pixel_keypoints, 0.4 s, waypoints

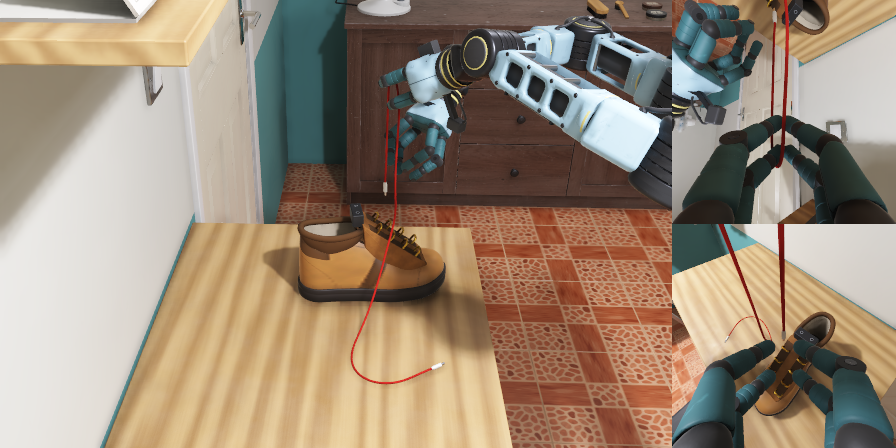R 119 -102 1402, -50 86 -13, -74 -34 58, 18, tips 19 -17 131, 19 18 131, -19 17 131, -19 -17 131. L 90 -210 1260, -56 10 82, -76 33 -56, 0, tips 19 3 132, 19 -7 133, -19 -5 132, -19 6 132. Base. Camera 875, 0 -86 -51

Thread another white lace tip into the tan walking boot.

R596333499573422498555412500t500499501i500500501m500500501r500500501 L606274500t500487493i500520490m500518490r500483490 B500500500
